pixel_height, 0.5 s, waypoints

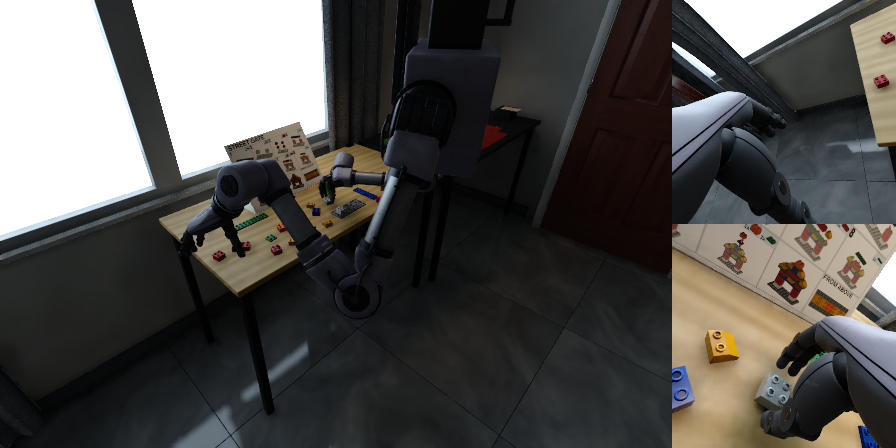R -46 760 1361, 0 100 0, -53 0 85, 50, tips 15 15 124, 23 80 126, 5 80 125, -11 40 66, -27 37 59. L -282 502 660, 0 100 0, 96 0 -28, 96, tips 15 12 123, 26 -105 124, 5 -106 125, -16 -106 122, -40 -102 103. Base. Camera 789, -1 55 83, 100 1 0

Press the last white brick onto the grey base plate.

R327198022500500500489t500507500i499492500m500493500r500501500l500500501 L217248288
